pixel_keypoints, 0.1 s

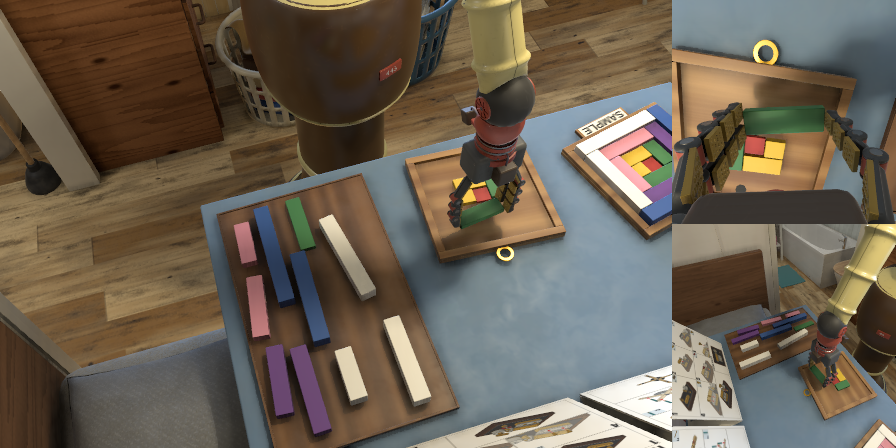R 259 -28 1163, 6 55 83, -91 36 -18, 88. Camera 1046, -6 -55 -84

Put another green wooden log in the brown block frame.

R663394524678447517627466527
